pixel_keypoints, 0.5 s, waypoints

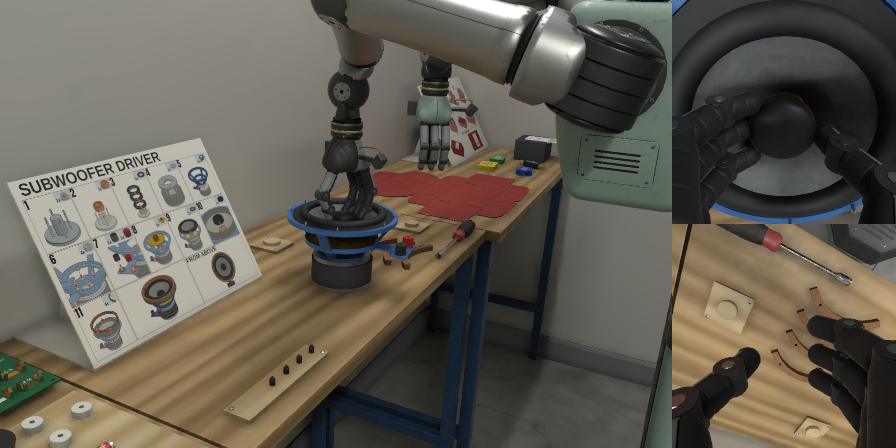R 211 -145 1478, -3 95 32, 3 32 -95, 36, tips 0 -27 145, 23 26 147, 0 26 147, -23 26 146. L 14 -23 1264, -4 95 31, -75 18 -64, 46, tips 0 31 145, 23 -25 146, 0 -33 147, -23 -25 145. Base. Camera 1380, 3 -95 -32

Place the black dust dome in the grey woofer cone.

R596324500590399502595408497t500499500i500501500m500501500r500500500 L508393500495487504514481496t500491498i500502499m500511498r500500500 B500500500
